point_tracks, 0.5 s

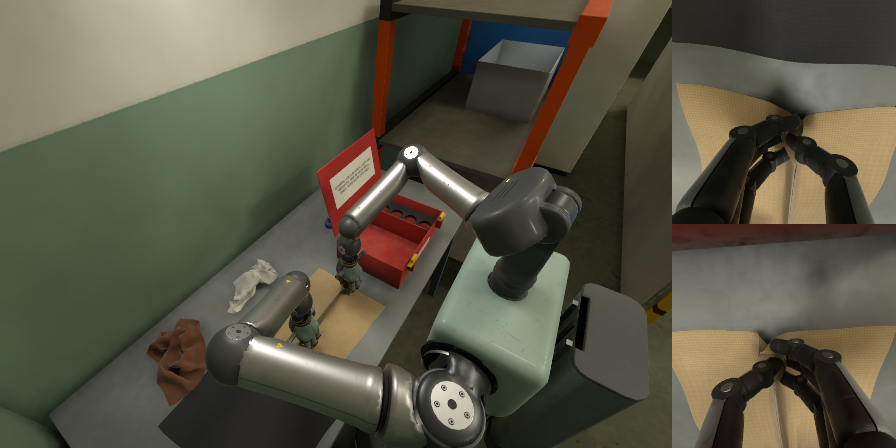R 45 237 1176, 1 73 68, 83 37 -41, 0, tips 0 -10 144, 23 -6 141, 0 8 147, -23 -1 145. L -98 384 1021, 2 73 69, -82 -38 43, 1, tips 0 11 144, 23 8 141, 0 -8 147, -23 3 145. Base. Camera 1016, -1 -73 -69
0: (347.7, 265.7, 1.094)
1: (344.8, 284.9, 1.180)
2: (349.4, 287.4, 1.172)
3: (0.000, -0.010, 0.144)
4: (0.023, -0.006, 0.141)
5: (0.000, 0.008, 0.147)
6: (-0.023, -0.001, 0.145)
10: (301.6, 322.1, 0.939)
11: (302.6, 339.2, 1.025)
12: (307.5, 342.6, 1.017)
13: (0.000, 0.011, 0.144)
14: (0.023, 0.008, 0.141)
15: (0.000, -0.008, 0.147)
16: (-0.023, 0.003, 0.145)
base: (0.000, 0.000, 0.000)

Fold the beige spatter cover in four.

0: (348.4, 253.8, 1.052)
1: (345.6, 274.4, 1.139)
2: (350.2, 276.8, 1.131)
3: (0.000, 0.014, 0.130)
4: (0.023, -0.008, 0.140)
5: (0.000, -0.009, 0.140)
6: (-0.023, -0.013, 0.139)
10: (299.7, 311.0, 0.895)
11: (300.5, 330.0, 0.981)
12: (305.5, 333.4, 0.972)
13: (0.000, -0.014, 0.130)
14: (0.023, 0.008, 0.140)
15: (0.000, 0.009, 0.139)
16: (-0.023, 0.014, 0.138)
